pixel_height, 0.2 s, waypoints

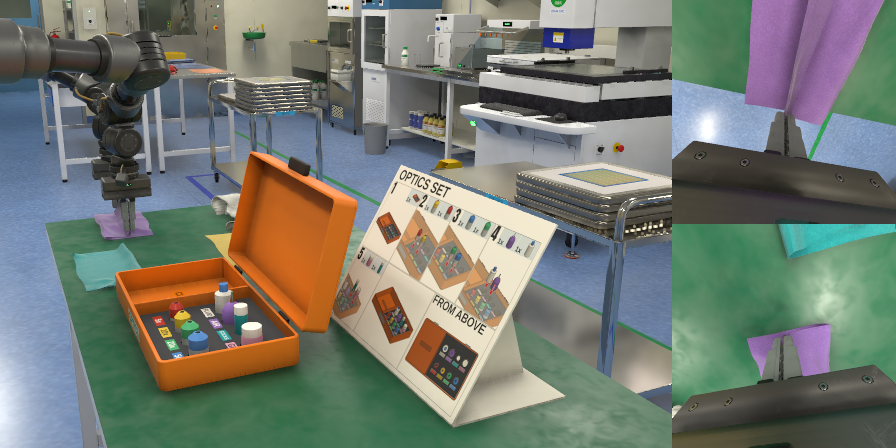R -505 514 1740, 0 100 0, -92 0 -40, 2. L -595 514 1954, -1 100 0, -91 -1 -41, 2. Base. Camera 543, 0 28 96, 100 0 0

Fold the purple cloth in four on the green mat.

R129225027500500500498 L117202028500500500499 B500500500
